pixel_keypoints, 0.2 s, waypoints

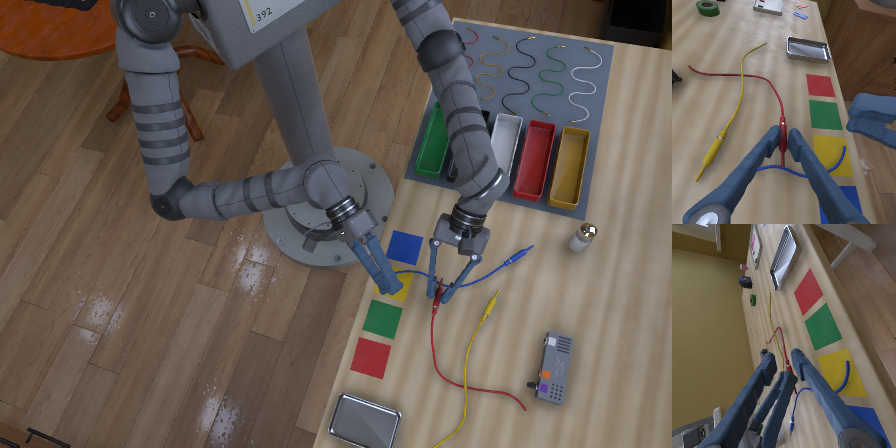R 107 123 993, 53 84 8, -32 11 94, 24. L 211 141 1020, -23 88 43, -91 -35 23, 11. Camera 1057, -12 -40 -91

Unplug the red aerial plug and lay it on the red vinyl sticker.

R525517508560592502551592503 L622520482588585487596592490
